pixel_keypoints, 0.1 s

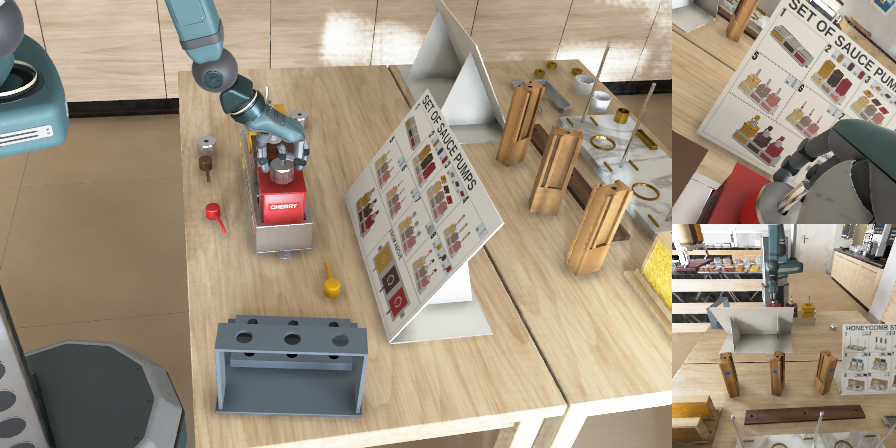R -101 -111 1301, -6 72 70, 100 8 2, 30, tips 9 16 124, 21 77 125, 6 45 69. Base. Camera 1723, 7 -77 -64

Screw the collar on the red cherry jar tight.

R447333500436409500456412500t484510500i516491500m500500499 B500500500
